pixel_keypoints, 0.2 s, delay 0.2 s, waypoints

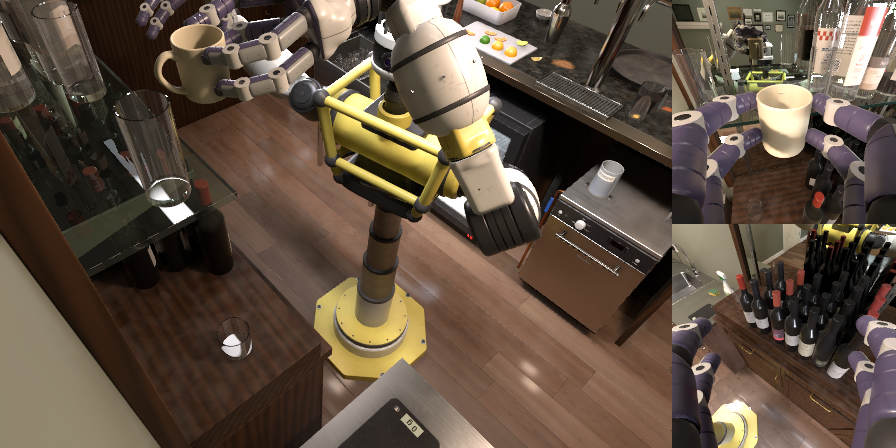R -395 -518 1283, -19 96 -20, -98 -17 13, 202, tips 29 -117 235, 29 116 235, -29 116 235, -29 -116 235. L -192 -264 752, -88 44 -18, -46 -67 58, 73, tips 29 50 234, 29 -48 234, -29 -45 234, -29 46 234. Camera 1059, 3 -67 -75

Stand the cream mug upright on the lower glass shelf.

R363154500391217500314203500 L437212497361235489376271500t500491498i500515497m500514497r500485496
